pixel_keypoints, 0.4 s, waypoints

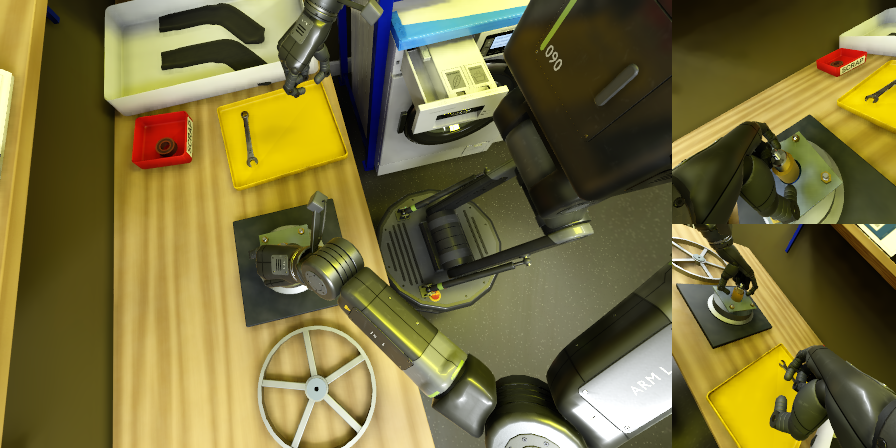R -54 -282 644, 6 31 95, -79 60 -15, 13, tips 17 27 106, 18 67 108, 6 44 74, -10 40 66, -21 39 60. L -108 60 647, 1 2 100, 100 -6 -1, 35, tips 14 -12 111, 15 -81 111, 7 -44 68, -10 -41 61, -22 -40 55. Base. Camera 710, -6 -31 -95

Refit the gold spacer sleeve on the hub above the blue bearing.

R464221500t500500500i500500500m500500500l500500500 L432544456460536464430539464t500500500i500499501m499500509r500501504l500500501 B500500500
